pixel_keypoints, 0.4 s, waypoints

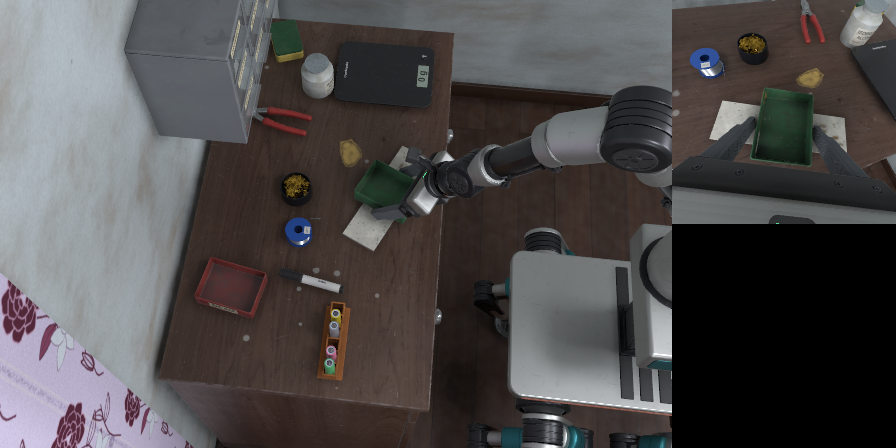R 118 -65 1586, -46 9 88, 53 -77 36, 106. Camera 1425, -2 -44 -90

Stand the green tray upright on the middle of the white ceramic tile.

R588440497541486497571419497
